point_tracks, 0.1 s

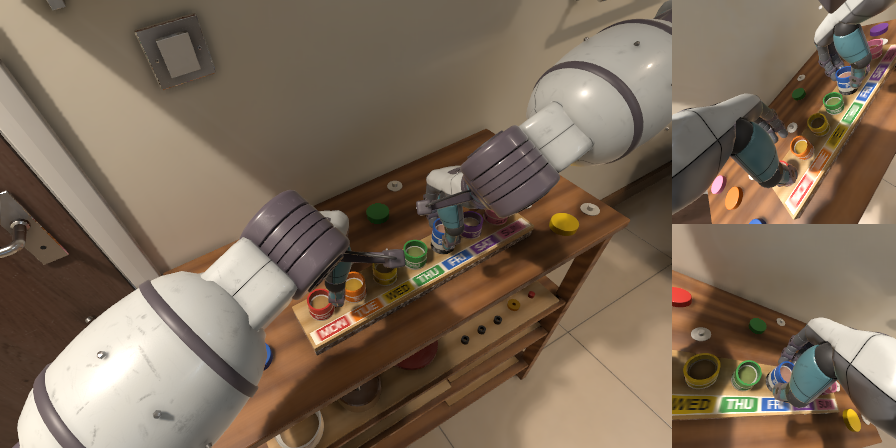R 193 10 701, 11 68 73, -12 -72 69, 33, tips 21 31 153, 31 84 155, 5 84 154. L 2 84 626, 11 68 73, 2 73 -68, 56, tips 21 -20 153, 30 -96 155, 6 -96 154. Camera 609, -11 -68 -73
0: (449.2, 177.6, 0.614)
1: (447.2, 239.6, 0.683)
2: (438.2, 218.2, 0.719)
3: (0.021, 0.031, 0.153)
4: (0.031, 0.084, 0.155)
5: (0.005, 0.084, 0.154)
10: (327.1, 224.8, 0.538)
11: (336.8, 295.6, 0.600)
12: (335.7, 256.6, 0.652)
13: (0.021, -0.020, 0.153)
14: (0.030, -0.096, 0.155)
15: (0.006, -0.096, 0.154)

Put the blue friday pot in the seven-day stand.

0: (448.9, 180.3, 0.618)
1: (445.6, 238.5, 0.692)
2: (439.2, 223.2, 0.718)
3: (0.024, 0.056, 0.146)
4: (0.030, 0.067, 0.149)
5: (0.006, 0.075, 0.152)
10: (327.0, 225.0, 0.538)
11: (336.8, 295.7, 0.600)
12: (335.7, 256.6, 0.652)
13: (0.022, -0.019, 0.153)
15: (0.006, -0.097, 0.154)
